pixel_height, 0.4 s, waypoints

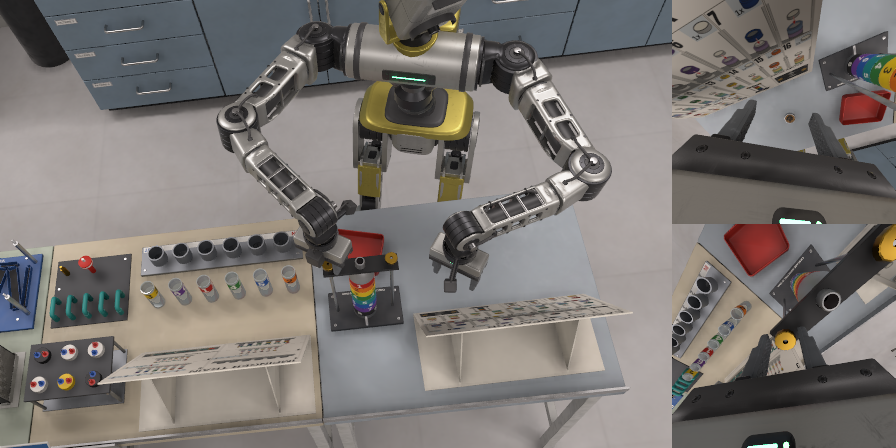R -127 1344 637, 0 100 0, 88 0 -47, 38. L 146 1385 618, 0 100 0, -86 0 51, 74. Base. Camera 1625, -7 88 48, 100 8 0

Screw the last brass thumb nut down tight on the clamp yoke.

R326263281500399500500 L454275239 B500500500
